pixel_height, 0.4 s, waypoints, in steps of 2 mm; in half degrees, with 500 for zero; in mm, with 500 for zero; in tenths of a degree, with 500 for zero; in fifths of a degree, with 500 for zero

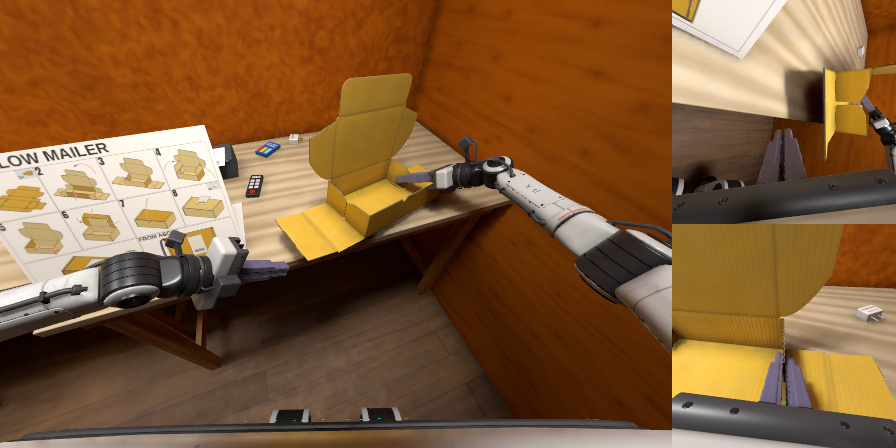R 214 444 591, -67 49 56, 72 24 65, 6. L -126 454 264, 60 67 45, 48 -74 46, 3. Base. Head -1 49. Camera 1283, 0 75 66, 100 0 0

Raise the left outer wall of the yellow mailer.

R401179416490500512494 L302256413512505496503 B500500500
